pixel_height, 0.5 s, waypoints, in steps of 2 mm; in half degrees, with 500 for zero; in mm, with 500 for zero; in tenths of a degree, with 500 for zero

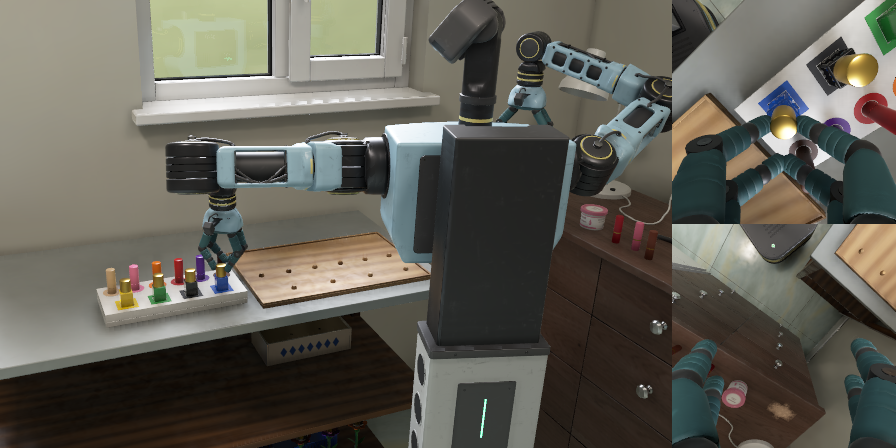R 459 430 1686, 0 100 0, -88 0 48, 112, tips 19 -66 131, 19 66 131, -19 66 131, -19 -66 131. L -233 684 1493, 0 100 -1, -97 0 24, 16, tips 19 16 130, 19 -16 131, -19 -5 126, -19 5 126. Base. Camera 1552, 1 36 93, 100 -3 0

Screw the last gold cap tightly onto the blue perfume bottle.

R521140561r500500500 L226263433500542500485t500476488i500537477m500524484r500476484 B499499500
